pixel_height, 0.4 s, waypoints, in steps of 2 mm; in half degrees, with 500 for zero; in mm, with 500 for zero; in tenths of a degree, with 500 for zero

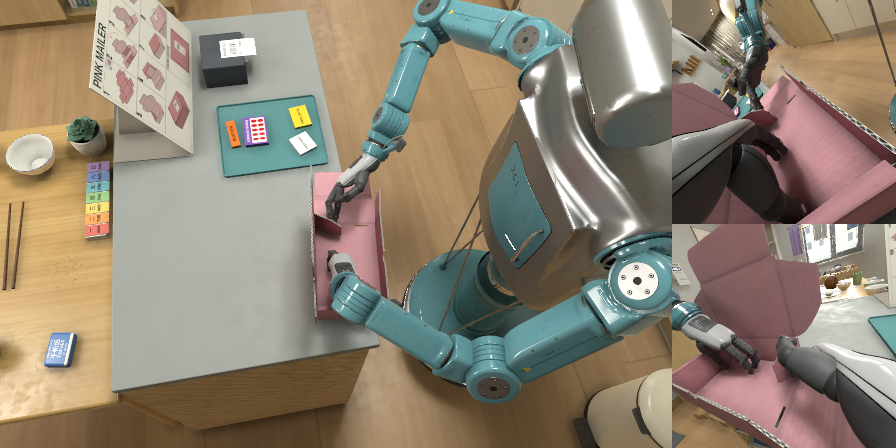R 91 1046 552, 19 58 -79, -98 10 -17, 2, tips 54 90 71, 22 108 123, 5 106 125. L 44 1068 392, -12 99 -3, 15 -1 -99, 70, tips 15 -5 124, 21 -89 126, 4 -89 125. Base. Camera 1907, 3 89 45, 100 -4 0

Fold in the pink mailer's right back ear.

R349235425499523511500t500500500i500503499m500500500 L337286413495499499503t500499500i501491499m500500500 B500500500
